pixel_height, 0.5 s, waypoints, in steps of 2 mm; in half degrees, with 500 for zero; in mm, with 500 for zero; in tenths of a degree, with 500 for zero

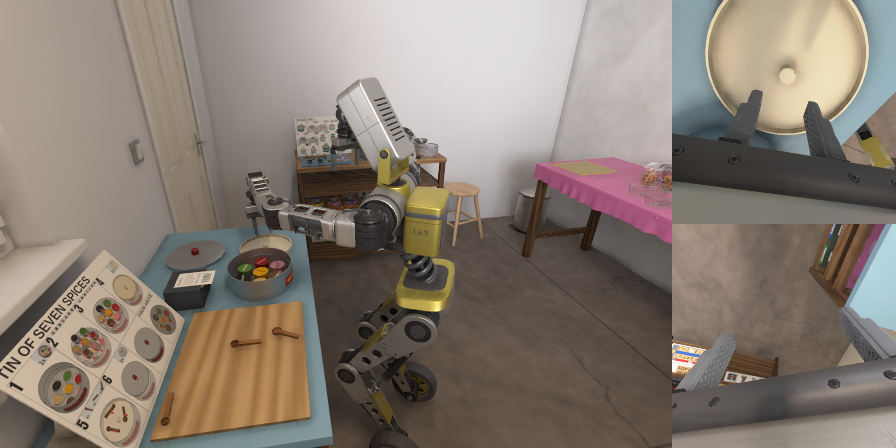R 27 430 1467, 0 100 0, -81 0 -59, 110. L -308 619 1244, 1 100 0, 92 -1 39, 45. Base. Camera 1508, -2 43 90, 100 4 0

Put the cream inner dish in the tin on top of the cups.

R345164539 L263231439500499501500
